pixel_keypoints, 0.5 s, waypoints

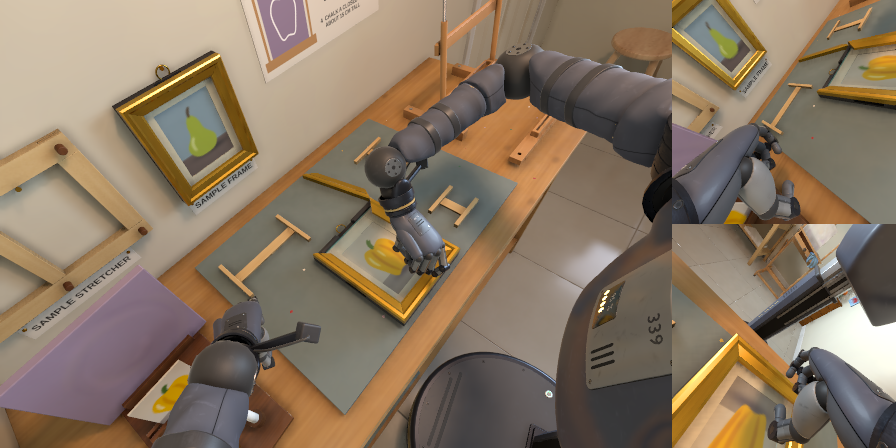R 164 85 695, -4 72 70, 72 50 -47, 26, tips 16 19 106, 15 77 111, 7 43 74, -10 41 66, -21 40 59. L -124 201 595, 12 59 80, 35 73 -59, 25, tips 16 -19 107, 17 -75 108, 6 -44 74, -10 -40 66, -21 -39 60. Base. Camera 691, -11 -59 -80

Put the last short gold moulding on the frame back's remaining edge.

R552436610536484607542503608t500500501i501498497m500500500l500500500 L406630501t500500500m500500499r500500500l500500500 B500500500
